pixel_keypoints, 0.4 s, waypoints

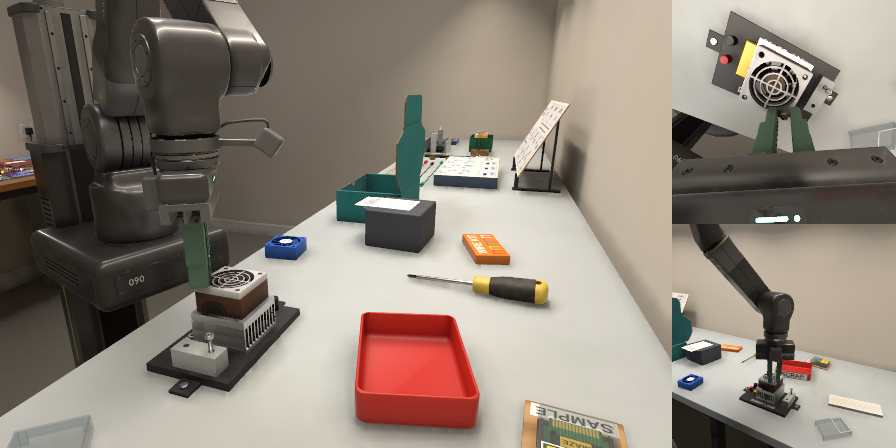R -153 55 491, 1 96 29, 18 28 -94, 14. Camera 1089, -1 -96 -29

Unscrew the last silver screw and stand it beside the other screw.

R353414499370567486359577514
